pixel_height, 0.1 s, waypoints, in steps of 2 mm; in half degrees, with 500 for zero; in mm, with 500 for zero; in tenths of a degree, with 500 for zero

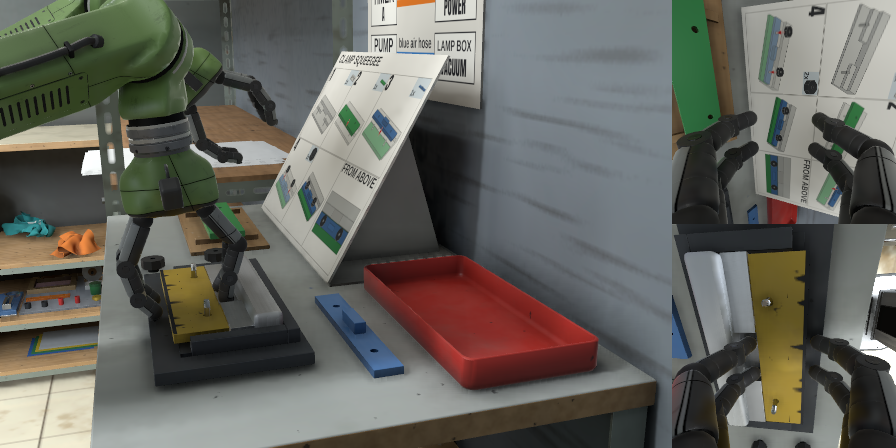R -157 251 696, 9 100 3, -95 10 -29, 55, tips 18 -36 147, 18 36 147, -18 35 147, -18 -35 147. L -127 131 1032, 66 71 24, 68 -70 19, 56, tips 19 36 146, 18 -36 146, -18 -36 146, -18 36 147. Base. Camera 1155, 0 25 97, 100 2 0

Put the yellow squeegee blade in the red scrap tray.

R187292452500500500501t500500500i500500500m500500500r500500500 L248134512500500499499t500500500i500500500m500500500r500500500 B499500500
